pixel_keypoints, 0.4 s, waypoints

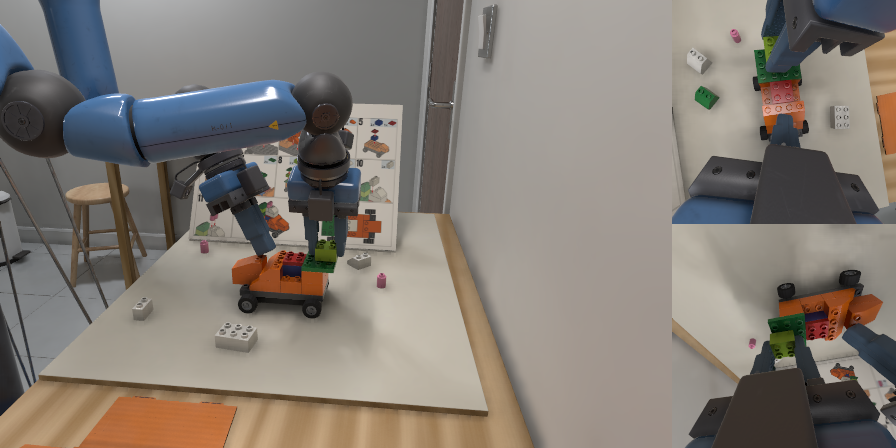R -13 30 717, 2 79 62, -99 -6 11, 31. L -111 32 735, 43 90 13, -41 32 -85, 0. Base. Camera 396, 1 -93 -36

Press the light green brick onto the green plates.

R488440507497540509484539504 L393427501424536502431529502 B500500500
